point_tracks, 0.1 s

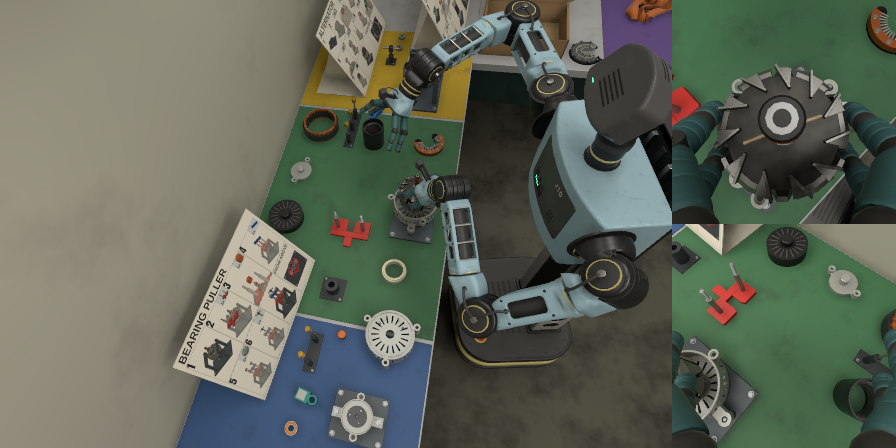R 124 -270 1223, -51 64 58, -43 -77 47, 112, tips 19 -80 123, 19 80 123, -19 80 122, -19 -80 122. L 237 -93 1232, -20 -3 98, 85 -50 15, 89, tips 19 52 132, 19 -53 132, -19 -52 132, -19 51 132. Base. Camera 1198, -12 -46 -88
0: (402.8, 96.1, 1.154)
1: (389.1, 145.3, 1.193)
2: (367.3, 114.9, 1.254)
3: (0.019, -0.080, 0.123)
4: (0.019, 0.080, 0.123)
5: (-0.019, 0.080, 0.122)
6: (-0.019, -0.080, 0.122)
10: (434.0, 189.3, 1.114)
11: (431.7, 182.1, 1.240)
12: (401.1, 200.5, 1.223)
13: (0.019, 0.052, 0.132)
14: (0.019, -0.053, 0.132)
15: (-0.019, -0.052, 0.132)
16: (-0.019, 0.051, 0.132)
base: (0.000, 0.000, 0.000)

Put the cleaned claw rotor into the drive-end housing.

0: (403.1, 96.1, 1.153)
1: (389.3, 145.4, 1.192)
2: (367.5, 114.9, 1.253)
3: (0.019, -0.080, 0.122)
4: (0.019, 0.080, 0.122)
10: (434.6, 189.9, 1.114)
11: (430.0, 183.8, 1.239)
12: (403.6, 199.6, 1.224)
13: (0.019, 0.015, 0.129)
14: (0.019, 0.004, 0.121)
15: (-0.019, 0.004, 0.122)
16: (-0.019, -0.005, 0.121)
